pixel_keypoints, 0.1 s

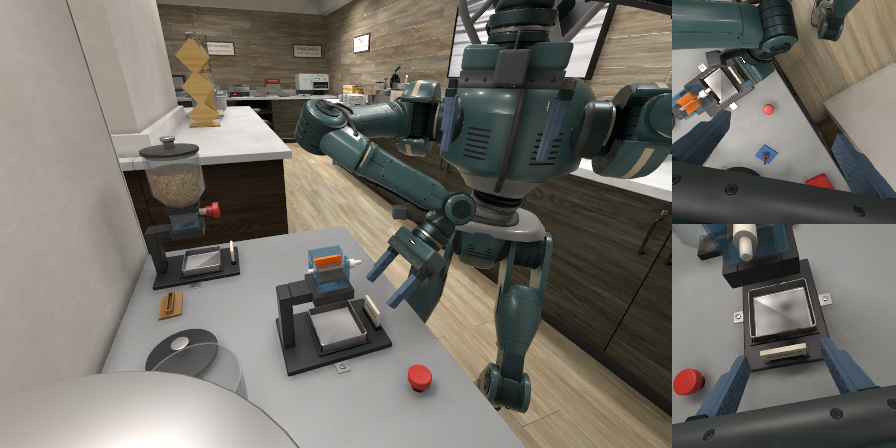R 93 127 596, -65 76 9, -36 -41 84, 76. L 215 -107 412, -1 90 44, 90 20 -40, 110. Base. Camera 461, 1 -90 -44

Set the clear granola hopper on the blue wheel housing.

R584483485557569509540548447 L677233501 B500500500
